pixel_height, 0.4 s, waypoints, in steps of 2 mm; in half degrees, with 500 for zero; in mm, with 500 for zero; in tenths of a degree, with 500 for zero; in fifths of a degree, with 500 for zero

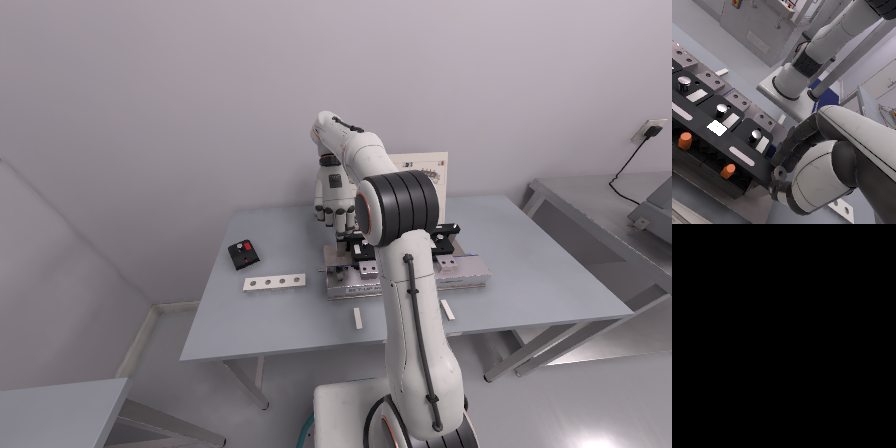R 18 500 535, 0 100 1, 15 1 -99, 20, tips 20 45 177, 34 85 178, 8 88 178, -15 61 80, -31 59 72. Base. Head -6 42. Camera 1457, 0 67 74, 100 0 0

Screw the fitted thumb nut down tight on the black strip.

R341227478500406498510t500495499i500506500m501504499r500496510l501497510 B500500500
